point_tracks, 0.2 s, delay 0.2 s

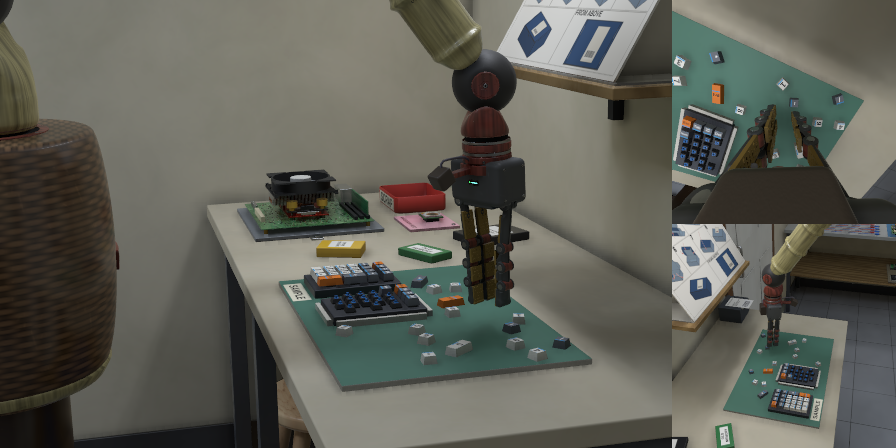R 210 87 1445, 7 97 24, 61 15 -78, 24. Base. Camera 483, -3 -97 -23
0: (487.8, 200.4, 1.416)
1: (479.5, 284.4, 1.462)
2: (503.3, 290.7, 1.428)
base: (0.000, 0.000, 0.000)

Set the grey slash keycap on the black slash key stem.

0: (540.7, 214.8, 1.362)
1: (531.2, 303.1, 1.403)
2: (562.5, 306.5, 1.377)
